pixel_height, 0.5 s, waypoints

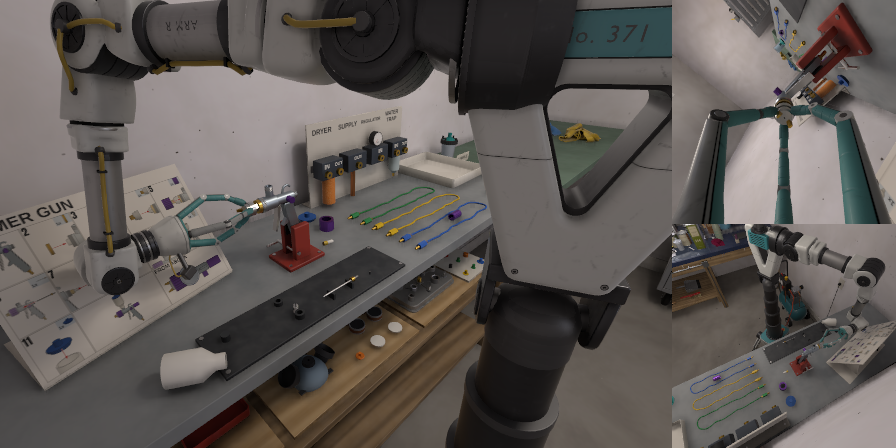R -214 344 736, 72 0 70, -68 25 69, 22, tips 0 -17 198, 16 9 199, -15 8 199. Base. Camera 530, -1 46 89, 100 2 0

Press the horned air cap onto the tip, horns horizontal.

R247209186500500500484t500515495i476487489m522488490 B500500500
